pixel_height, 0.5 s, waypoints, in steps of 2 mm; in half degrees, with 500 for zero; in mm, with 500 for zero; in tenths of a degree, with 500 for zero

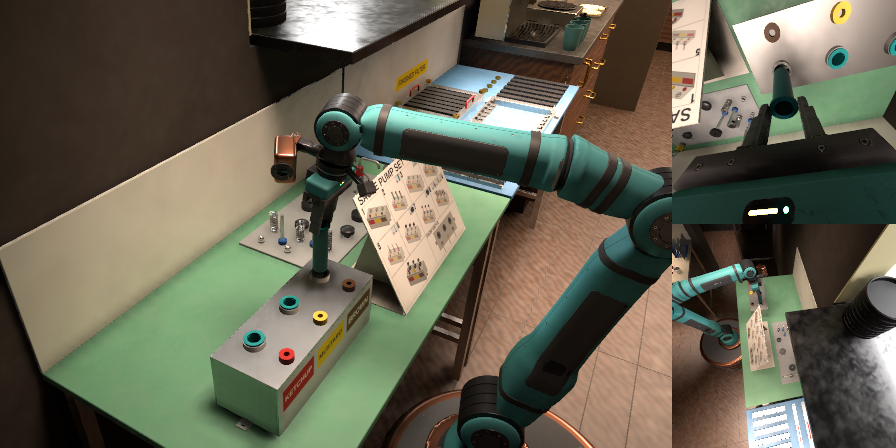R -12 602 934, -15 98 9, -49 0 -87, 38. Base. Camera 1666, 2 54 84, 100 -3 0

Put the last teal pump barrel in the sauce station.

R320235517500500500462 B500500500
